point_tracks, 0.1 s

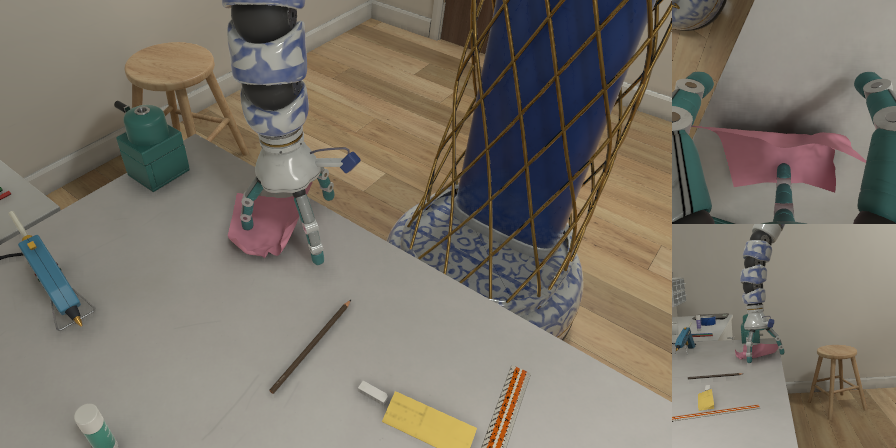R -59 -2 858, 9 72 68, -58 60 -55, 142, tips 0 -79 146, 68 40 147, -68 39 147. Camera 618, 1 -72 -69
0: (284.9, 158.9, 0.776)
1: (327.9, 191.9, 0.903)
2: (262.1, 254.9, 0.813)
3: (0.000, -0.079, 0.146)
4: (0.068, 0.040, 0.147)
5: (-0.068, 0.039, 0.147)

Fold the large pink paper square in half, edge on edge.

0: (284.6, 161.7, 0.779)
1: (327.8, 194.3, 0.906)
2: (262.6, 257.3, 0.817)
